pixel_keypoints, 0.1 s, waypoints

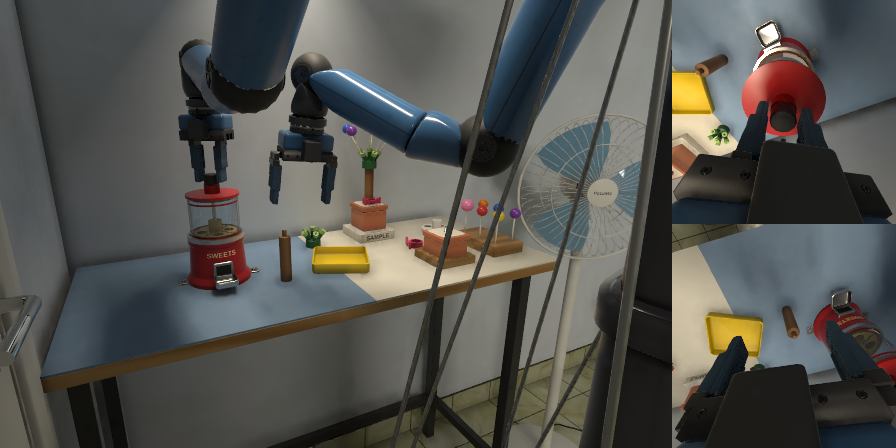R -69 -53 810, -12 94 33, -92 2 -39, 94. L -259 -100 865, 0 96 28, -99 -4 16, 37. Camera 373, -1 -96 -28

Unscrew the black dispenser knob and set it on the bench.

R470365500491458500435457499 L369338501365425506385427495
